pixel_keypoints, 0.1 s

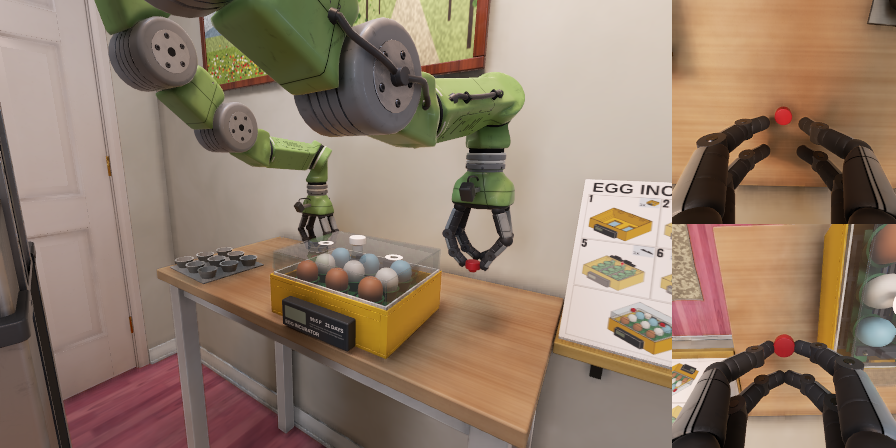R 244 58 588, 1 98 22, -79 -13 60, 18, tips 18 -16 147, 18 18 147, -18 6 143, -18 -6 143. L -52 61 999, 1 98 21, -79 -12 60, 31, tips 18 23 147, 18 -24 147, -18 -24 146, -18 23 146. Base. Camera 320, 0 -98 -21

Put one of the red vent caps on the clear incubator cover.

R615425520617529527604525511t500513495i500480492m500493497r500506497 L481469500476527498487531503t500500500i500500500m500500500r500500500 B500500500
